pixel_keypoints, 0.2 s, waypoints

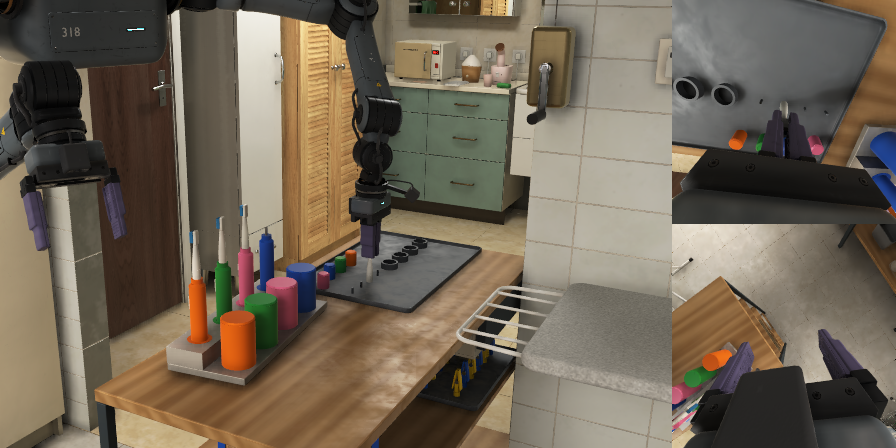R -341 14 1066, 24 97 -10, -80 14 -58, 94. L 73 57 1694, -1 96 29, -48 25 -84, 10. Camera 619, 1 -96 -29

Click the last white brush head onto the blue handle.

R229386500 L534443496531527499535523494
